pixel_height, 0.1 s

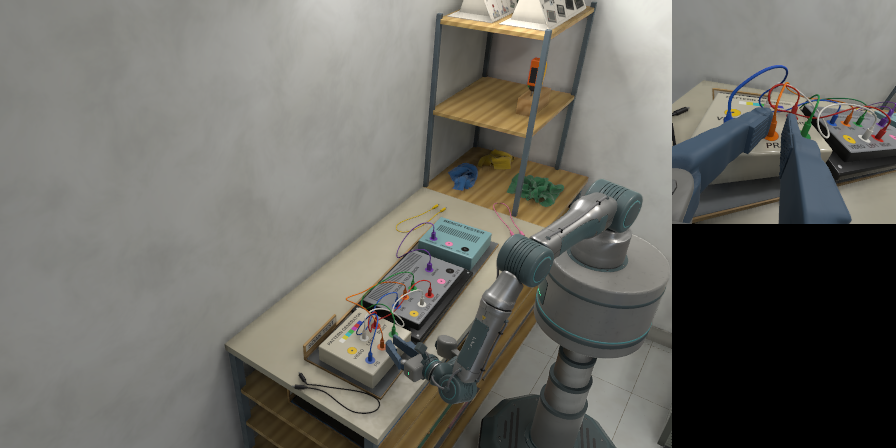R 155 1206 1199, -58 12 81, 82 4 58, 16. Base. Camera 1325, -1 55 83, 100 2 0

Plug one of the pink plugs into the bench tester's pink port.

R395335141477516486500 B500500500
